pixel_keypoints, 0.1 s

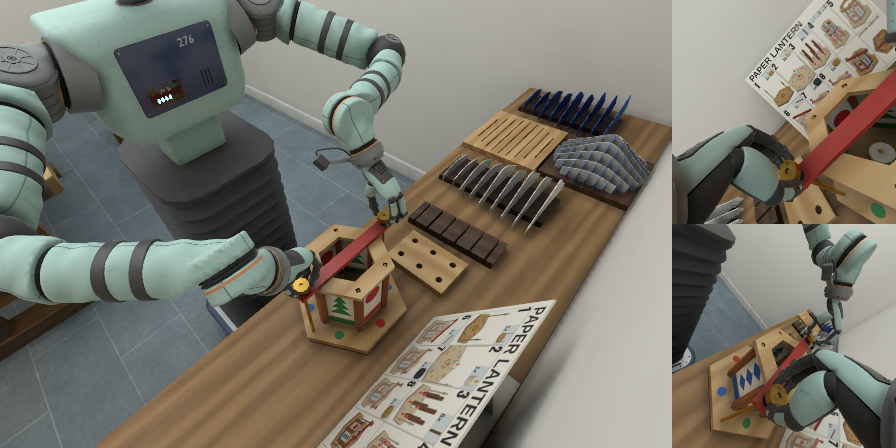R -59 105 569, 7 67 74, 64 -60 48, 20, tips 12 23 104, 20 56 105, 5 55 105. L 94 -17 667, 6 66 74, -73 -48 49, 21, tips 13 -24 104, 20 -58 105, 5 -57 105. Base. Camera 689, -7 -67 -74

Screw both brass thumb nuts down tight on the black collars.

R451525499458594512472586487t502510498i499494498m500495498 L549415499543479497548492501t501492498i500505499m500504499 B500500500
